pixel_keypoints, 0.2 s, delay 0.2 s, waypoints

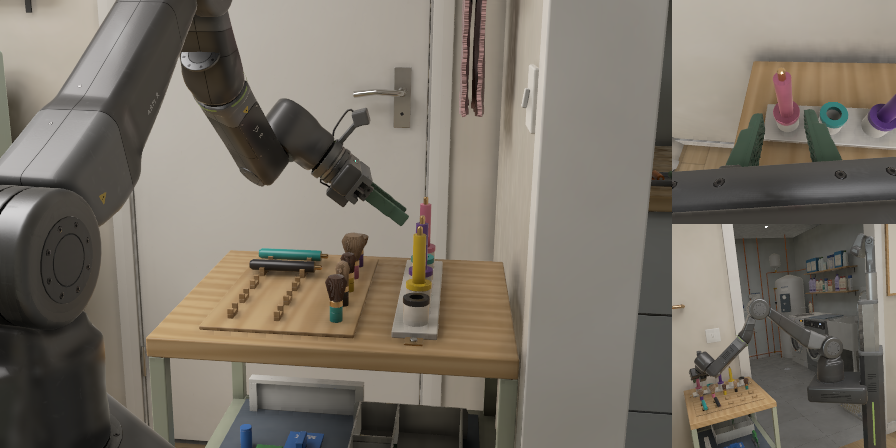R 100 -18 1312, 79 59 16, 0 26 -97, 38. Base. Camera 416, 0 -97 -25

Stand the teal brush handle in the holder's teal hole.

R502382497544467501545480501
